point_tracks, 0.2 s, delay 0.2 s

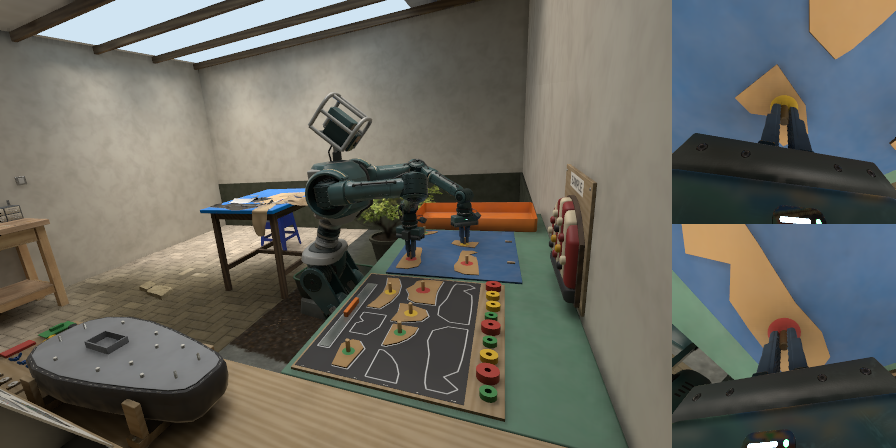R 323 130 1466, 10 96 25, 76 9 -65, 11. L 594 75 1575, 10 96 25, -99 12 -6, 11. Base. Camera 559, -10 -96 -25
0: (408.9, 226.3, 1.436)
1: (406.9, 252.6, 1.476)
2: (413.4, 253.6, 1.456)
10: (463.3, 214.0, 1.545)
11: (460.2, 239.6, 1.574)
12: (466.7, 238.8, 1.576)
base: (0.000, 0.000, 0.000)

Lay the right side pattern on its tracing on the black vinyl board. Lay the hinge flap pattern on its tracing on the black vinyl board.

0: (408.7, 223.1, 1.432)
1: (407.9, 249.7, 1.469)
2: (412.1, 250.4, 1.456)
10: (463.3, 210.9, 1.541)
11: (461.3, 236.5, 1.571)
12: (465.6, 235.9, 1.572)
